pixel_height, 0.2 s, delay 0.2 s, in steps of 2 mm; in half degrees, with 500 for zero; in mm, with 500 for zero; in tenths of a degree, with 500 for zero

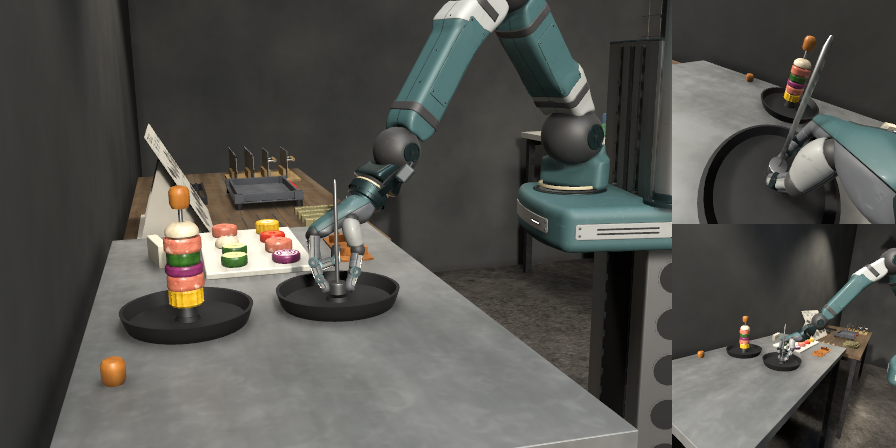R -7 320 1060, 5 91 -42, -99 0 -12, 10, tips 15 28 125, 15 63 125, 7 44 66. Base. Camera 1200, -1 21 98, 100 3 0

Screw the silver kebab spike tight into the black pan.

R336282440500500500501t500497500i500503500m500500500
